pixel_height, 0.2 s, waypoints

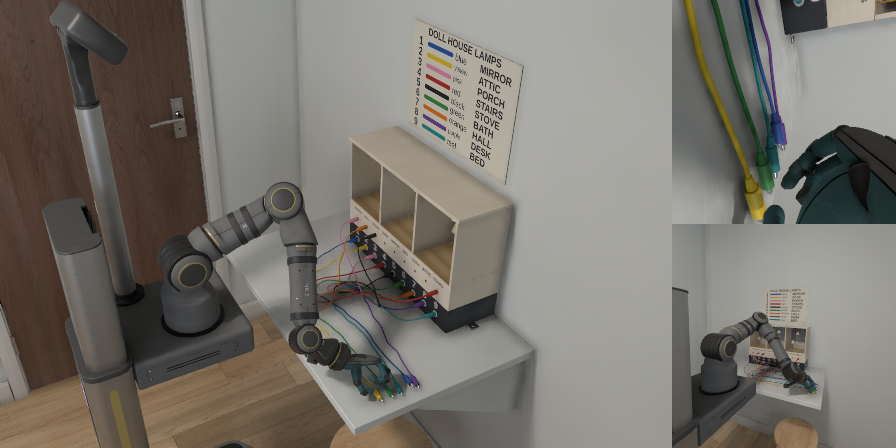R 99 1168 1117, 42 80 -44, 86 -19 47, 9, tips 15 24 90, 14 55 91, 6 36 62. Base. Camera 1189, 0 54 84, 100 0 0

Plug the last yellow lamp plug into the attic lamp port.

R374395006498500504501t500501500i500500500m500500500 B500500500
